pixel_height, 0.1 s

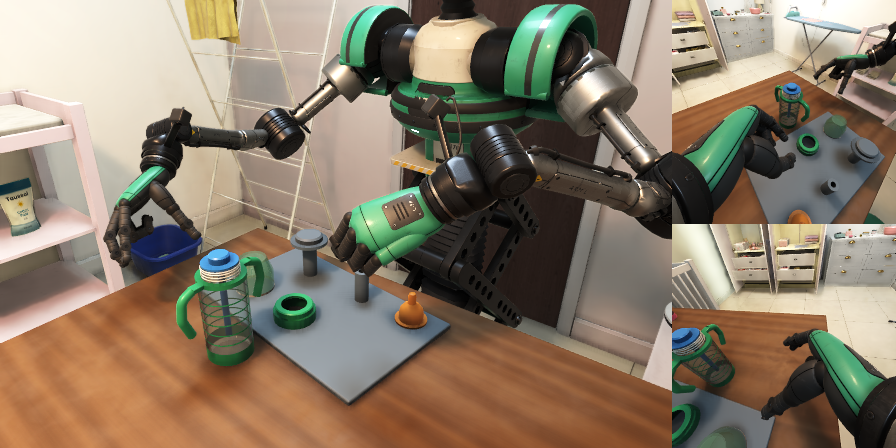R -285 348 676, 44 77 -47, -72 -1 -69, 96, tips 15 -12 123, 23 106 124, 6 106 125, -10 40 67, -21 39 59. L 22 298 560, -28 78 56, 89 0 45, 11, tips 15 -29 123, 16 -66 125, 6 -44 73, -10 -41 65, -21 -39 59. Base. Camera 461, 0 42 91, 100 1 0

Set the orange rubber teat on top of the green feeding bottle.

R160243113500500500500t500500500i500500500m500500500r500500500l500500500 L393259140497506498505t500504501i500497501m500501500r500500500l500500500 B500500500
